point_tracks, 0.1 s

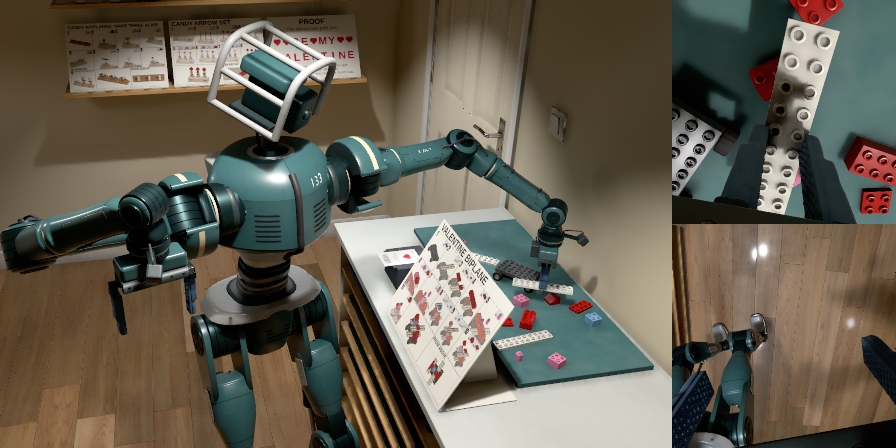R -305 157 1252, -1 89 46, -85 23 -47, 110. L 564 156 1996, -1 89 45, -28 43 -86, 25. Base. Camera 1136, 1 -89 -46
0: (148.8, 253.8, 1.197)
1: (192.2, 304.1, 1.282)
2: (118.5, 326.2, 1.222)
10: (548.8, 241.7, 1.942)
11: (542.1, 284.6, 1.977)
12: (542.8, 276.4, 2.016)
base: (0.000, 0.000, 0.000)

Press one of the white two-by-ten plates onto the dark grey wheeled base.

0: (148.8, 253.5, 1.197)
1: (192.2, 303.8, 1.282)
2: (118.4, 325.9, 1.221)
10: (544.1, 235.7, 1.965)
11: (539.7, 277.5, 2.004)
12: (536.3, 270.9, 2.035)
